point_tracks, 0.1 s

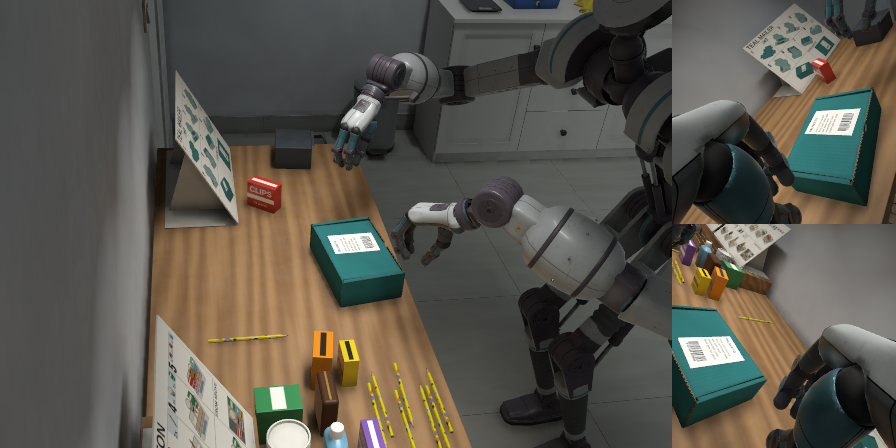R 41 -164 1960, -19 90 40, -57 23 -79, 22, tips 22 37 153, 30 79 154, 5 79 154. L 178 63 1629, -21 76 61, 84 46 -28, 20, tips 21 -38 154, 30 -79 155, 6 -78 155. Base. Camera 1147, 7 -83 -56
0: (359.9, 116.1, 1.912)
1: (355.1, 158.7, 1.977)
2: (346.1, 161.4, 1.943)
3: (0.022, 0.037, 0.153)
4: (0.030, 0.079, 0.154)
5: (0.005, 0.079, 0.154)
10: (433.0, 209.4, 1.556)
11: (425.1, 256.6, 1.623)
12: (409.0, 247.9, 1.635)
13: (0.021, -0.038, 0.154)
14: (0.030, -0.079, 0.155)
15: (0.006, -0.078, 0.155)
base: (0.000, 0.000, 0.000)

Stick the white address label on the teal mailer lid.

0: (359.8, 116.3, 1.912)
1: (355.0, 158.8, 1.977)
2: (346.0, 161.5, 1.944)
3: (0.022, 0.036, 0.153)
4: (0.030, 0.080, 0.154)
10: (438.7, 212.6, 1.537)
11: (430.3, 260.1, 1.606)
12: (413.4, 251.7, 1.615)
13: (0.022, -0.038, 0.154)
14: (0.030, -0.079, 0.154)
15: (0.005, -0.079, 0.155)
